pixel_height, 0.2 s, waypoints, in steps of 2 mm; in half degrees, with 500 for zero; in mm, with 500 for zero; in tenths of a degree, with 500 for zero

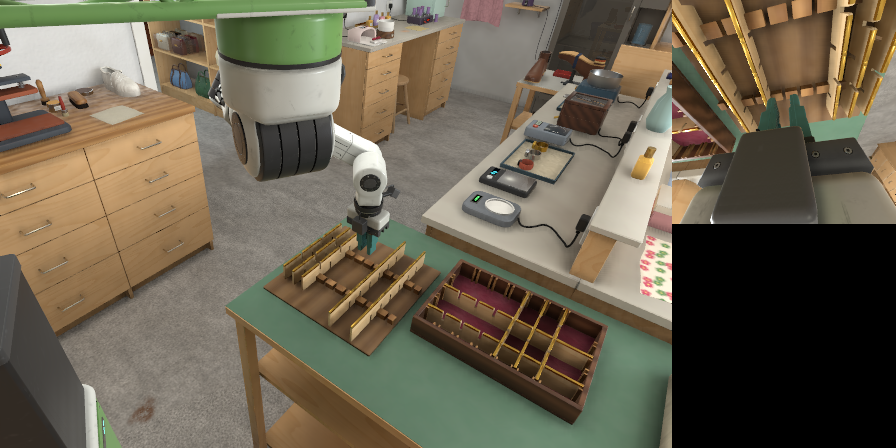R 109 684 849, 6 99 8, -79 0 61, 18. Base. Camera 1616, 3 59 81, 100 -4 0

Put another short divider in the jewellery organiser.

R347240461505500497500 B500500500
